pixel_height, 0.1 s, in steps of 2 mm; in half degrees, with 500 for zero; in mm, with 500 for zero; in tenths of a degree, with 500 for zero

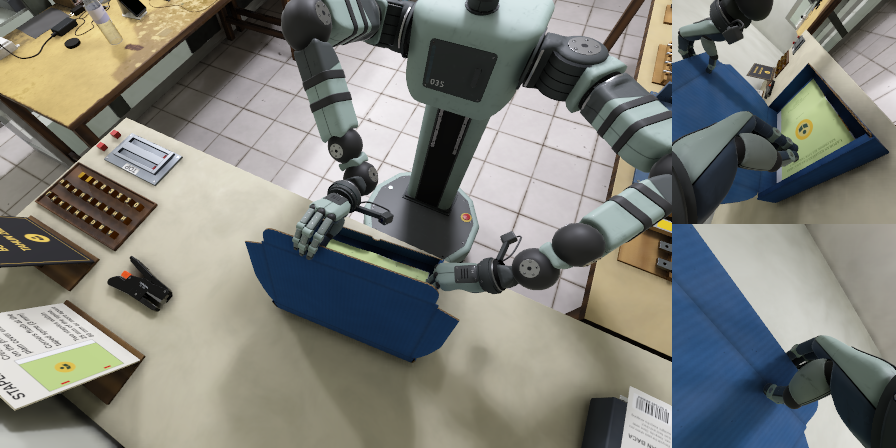R -73 512 228, -48 31 -82, -15 -95 -27, 24, tips 13 21 104, 17 57 106, 4 58 105, -10 58 102. L 171 704 234, -21 98 2, 97 21 -12, 0, tips 12 -35 105, 18 -42 106, 3 -41 105, -10 -42 102. Base. Camera 1606, -6 87 48, 100 6 0

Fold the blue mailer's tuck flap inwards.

R311252547500500500499t500501500i500498500m500499500r499500500 L433288437500500500500t501497499i500502500m500501499r500499500
